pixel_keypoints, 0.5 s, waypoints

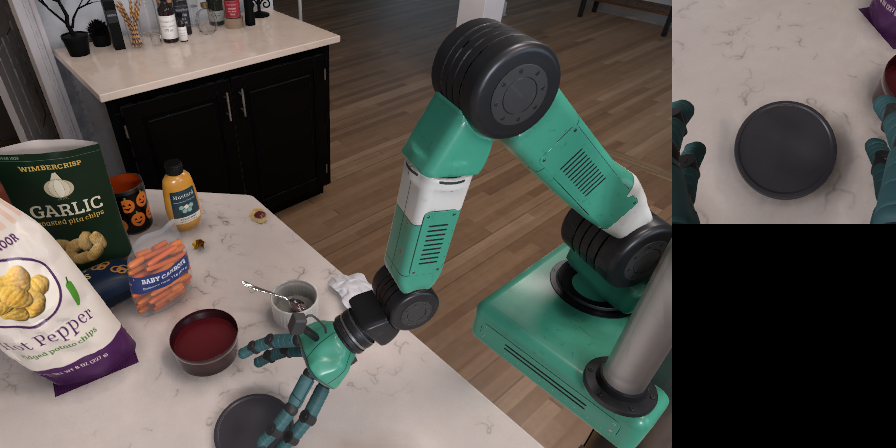R -104 247 710, -79 60 14, -31 -58 76, 126, tips 18 -74 147, 18 74 147, -18 74 146, -18 -73 147. Camera 710, 0 -79 -61

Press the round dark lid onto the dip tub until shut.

R474718529t500501500i500500500m500500500r500500500
